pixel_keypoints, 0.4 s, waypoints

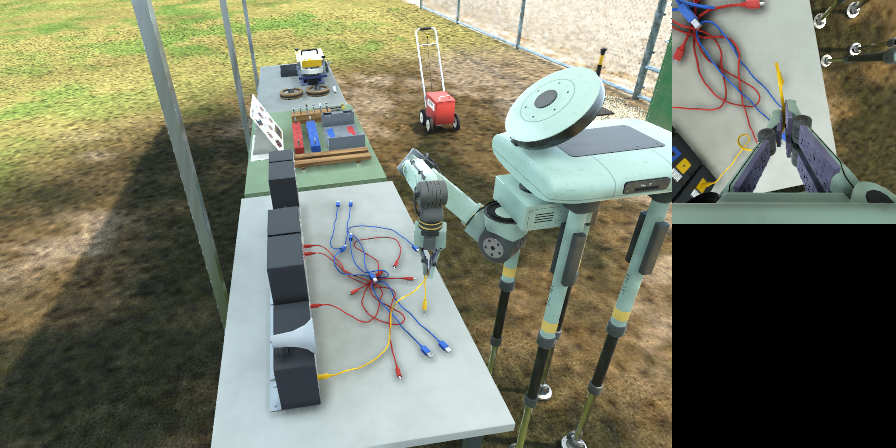R 263 129 1282, 7 84 53, 98 4 -20, 2. Base. Camera 1808, -7 -84 -53

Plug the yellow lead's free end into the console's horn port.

R576537592573583589577584587 B500500500
